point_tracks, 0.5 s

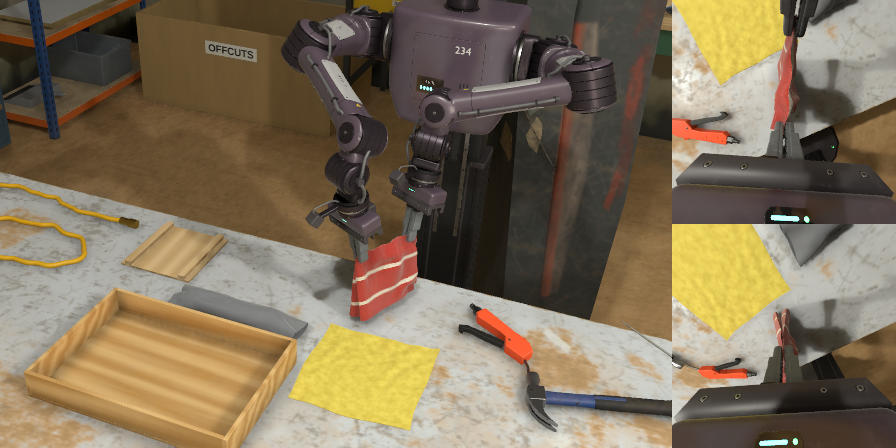R 50 62 1696, 14 76 63, -63 -43 65, 4. L 155 22 1768, -18 90 41, -63 -42 65, 3. Base. Camera 1114, 3 -85 -53
0: (352.0, 208.1, 1.620)
1: (363.3, 256.3, 1.688)
2: (355.7, 251.0, 1.704)
10: (420.7, 181.8, 1.719)
11: (404.5, 231.2, 1.776)
12: (411.8, 235.9, 1.761)
base: (0.000, 0.000, 0.000)

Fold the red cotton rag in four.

0: (351.9, 208.1, 1.619)
1: (363.3, 256.5, 1.687)
2: (355.5, 250.9, 1.703)
10: (420.7, 181.8, 1.719)
11: (404.3, 231.1, 1.776)
12: (412.1, 236.0, 1.760)
